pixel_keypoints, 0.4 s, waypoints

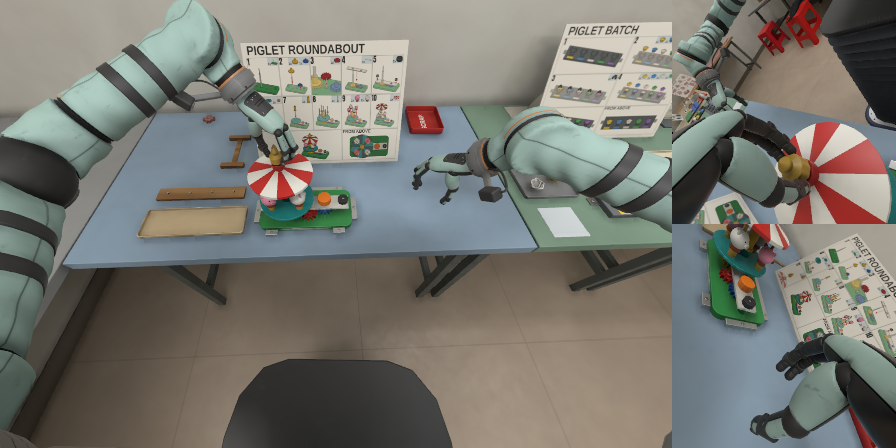R 205 -70 517, 0 55 84, -70 -59 39, 51, tips 13 8 105, 20 71 105, 5 71 106. L -120 -137 479, -1 55 84, -92 -33 21, 26, tips 13 -20 105, 20 -58 105, 6 -59 106. Base. Head 1 46. Camera 518, 0 -54 -84

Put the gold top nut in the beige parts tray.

R615383499606463502581439497t499500500i500500500m500500500 L424308501433397491447397512t501490497i499505499m500505498 B500500500
